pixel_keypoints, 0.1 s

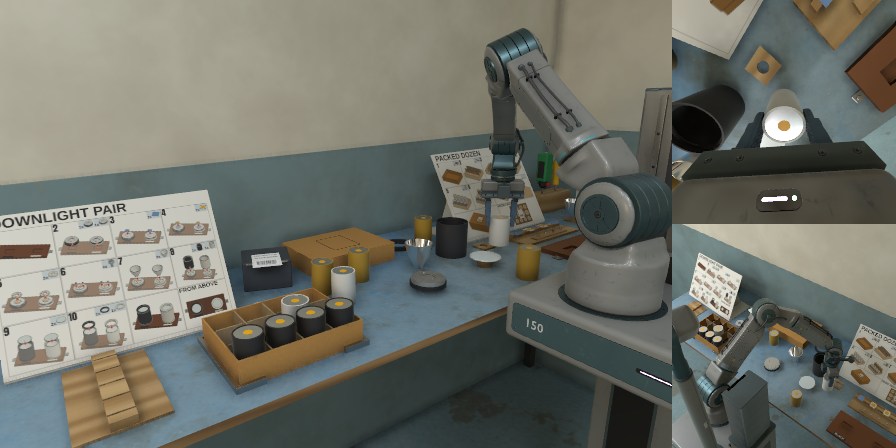R 468 -6 1337, 3 96 27, 98 2 -20, 54. Base. Camera 469, -3 -96 -27

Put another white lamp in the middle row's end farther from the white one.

R661407479647471479670471481
